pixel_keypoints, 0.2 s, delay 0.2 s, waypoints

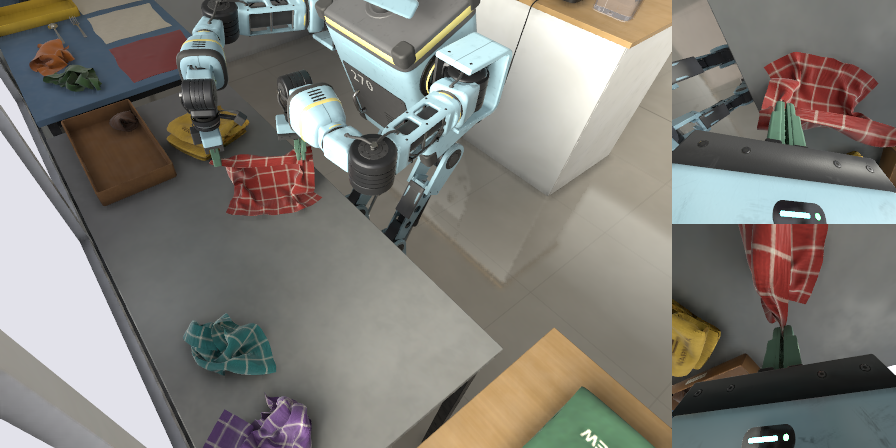R -323 -172 1195, -2 64 77, 34 73 -60, 2. L -96 -190 1210, 0 65 76, -99 10 -8, 2. Base. Camera 954, 0 -65 -76

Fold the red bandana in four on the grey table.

R373362492380409495383420491 L463352491460407492471405492 B500500500
